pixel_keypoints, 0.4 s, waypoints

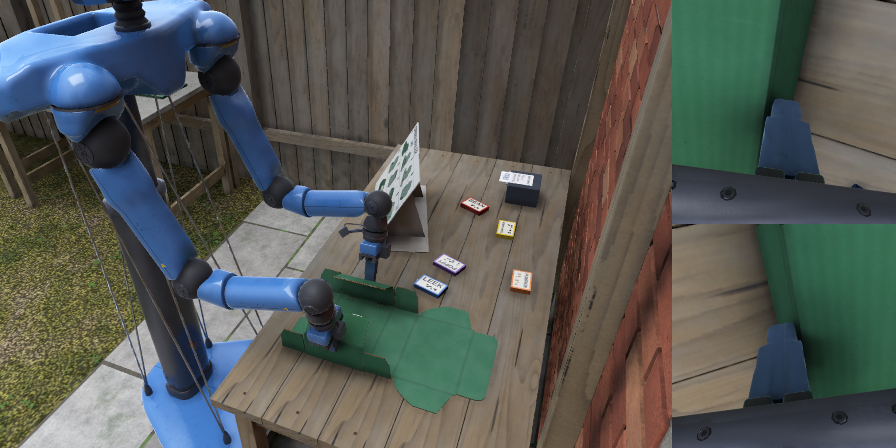R -10 298 1294, 15 65 75, 38 -74 56, 0. L 96 156 1493, -7 94 34, 40 -29 87, 0. Base. Camera 1057, -4 -82 -57

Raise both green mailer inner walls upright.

R488641502494684501497673501 L537523499534579501531585496 B500500500
